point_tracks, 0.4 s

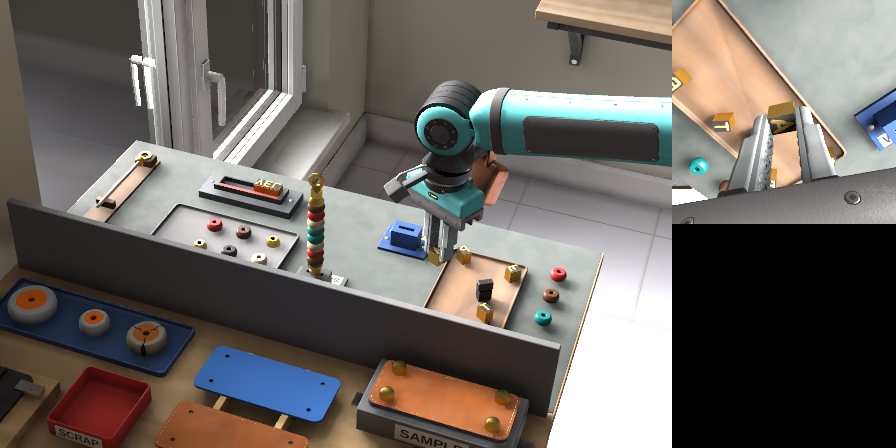R 152 36 1653, -2 80 60, -68 -45 58, 19. Base. Camera 1127, 3 -80 -60
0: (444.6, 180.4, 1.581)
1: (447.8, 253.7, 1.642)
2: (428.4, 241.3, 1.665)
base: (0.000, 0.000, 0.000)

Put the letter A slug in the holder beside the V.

0: (382.1, 125.7, 1.658)
1: (388.2, 192.7, 1.729)
2: (368.0, 190.8, 1.731)
